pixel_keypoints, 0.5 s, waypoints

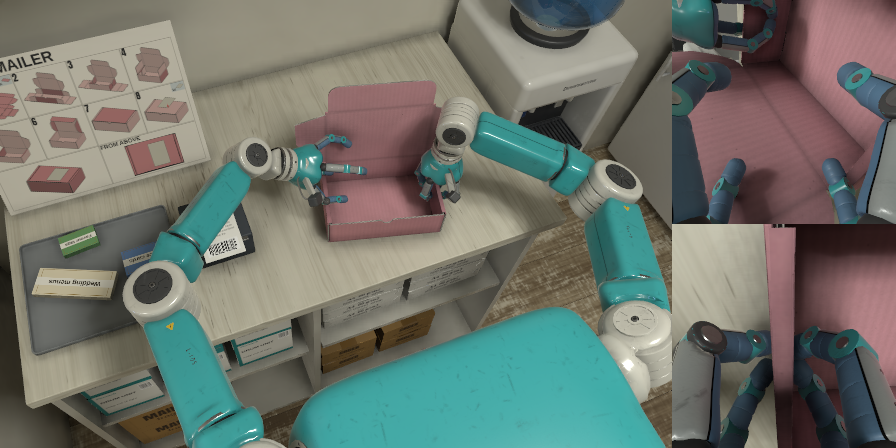R 201 -67 1226, -7 53 85, -77 -56 29, 12, tips 0 -15 118, 10 0 118, 0 10 118, -16 0 120. L 17 -103 1155, 80 4 59, -7 100 2, 92, tips 0 53 123, 53 0 123, 0 -53 123, -53 0 124. Base. Camera 1901, 2 -52 -85

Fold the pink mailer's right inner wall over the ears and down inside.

R608399506598456507590448504t500510494i481500487m500481488r523500485 L460408467511465467515373470t500500500i500500500m500500500r486500498 B500500500
